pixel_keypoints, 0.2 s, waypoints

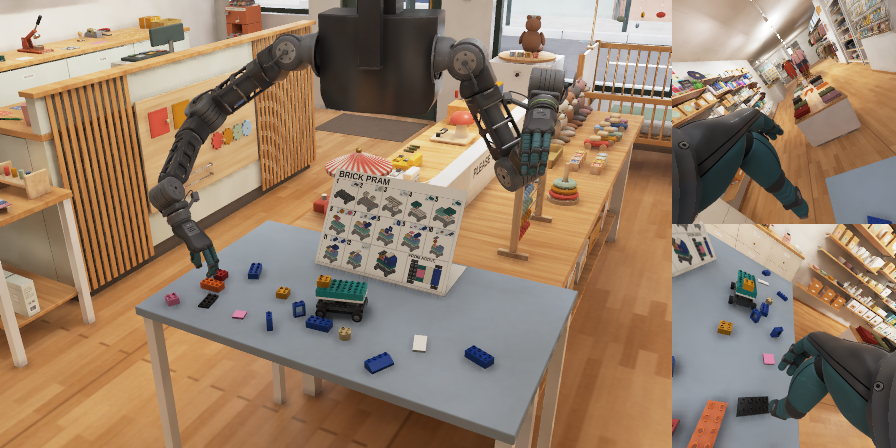R -355 119 1758, 5 89 46, 70 29 -65, 47, tips 15 16 124, 24 77 126, 6 78 125, -10 40 66. L 410 -115 1390, -9 99 11, 29 -7 95, 96, tips 15 12 123, 21 -106 124, 4 -106 125, -13 -107 122. Base. Camera 959, -2 -91 -42

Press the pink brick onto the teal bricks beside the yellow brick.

R344513507344565508359579505t499500500i500500500m500501500r500500500 L696333500
